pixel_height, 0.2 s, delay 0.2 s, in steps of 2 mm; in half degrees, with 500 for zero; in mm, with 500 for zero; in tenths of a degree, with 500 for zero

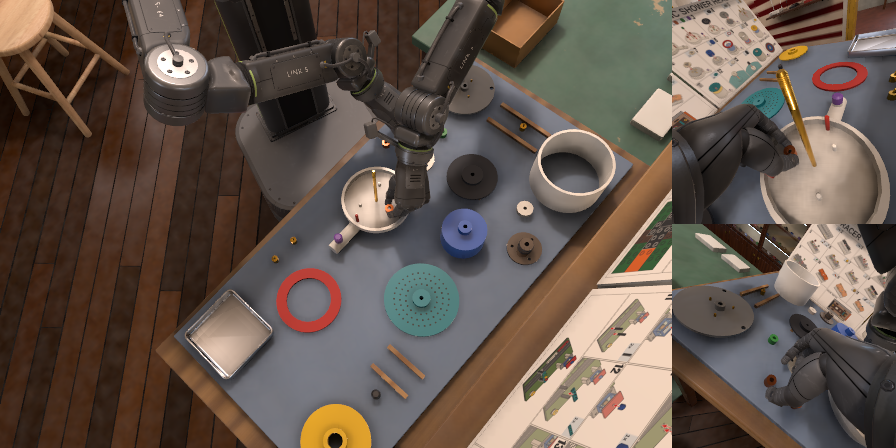R 24 1002 618, 10 98 14, 81 0 -58, 24, tips 12 14 104, 12 65 105, 5 36 62, -8 34 55, -18 33 50. L -5 1007 429, -35 94 -4, -16 -2 99, 5, tips 13 -26 105, 14 -48 106, 5 -38 53, -8 -35 47, -18 -35 43. Base. Camera 1904, -10 92 37, 99 11 0

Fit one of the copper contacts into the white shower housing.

R401124439500500500492t500505500i500495500m500500500r500500499l500500499 L390208449500499500501t500501500i500499500m500501500r500501500l500501501 B500500500
